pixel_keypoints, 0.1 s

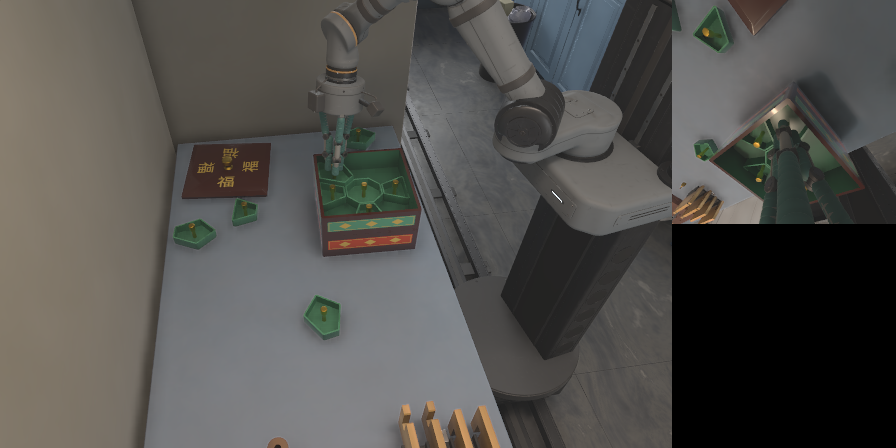R -3 -129 1140, -7 83 55, -14 -55 82, 13. Base. Camera 856, 0 -69 -73

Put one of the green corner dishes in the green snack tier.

R501342506499421508497413503 B500500500
